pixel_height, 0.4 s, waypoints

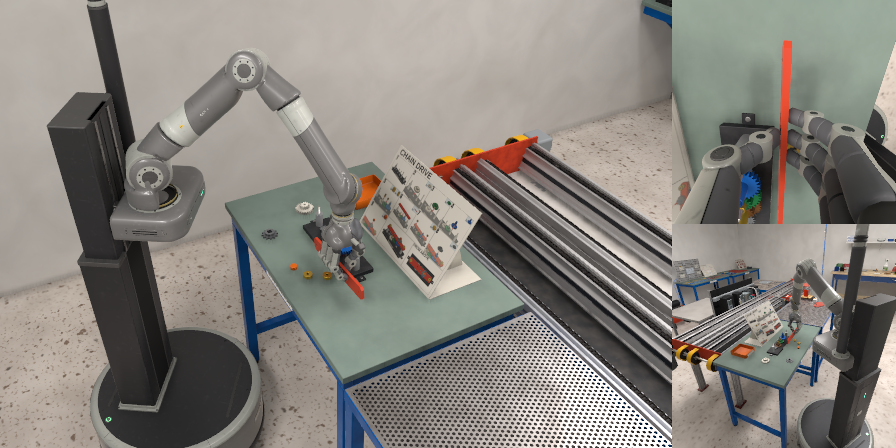R 19 1274 1481, 1 100 0, -88 1 -48, 2, tips 0 -14 176, 30 11 178, 0 11 178, -30 12 178. Base. Camera 1352, 0 60 80, 100 0 0

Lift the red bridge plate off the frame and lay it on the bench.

R331296078500502501498t500518491i500490496m500490496r500490496 B500500500
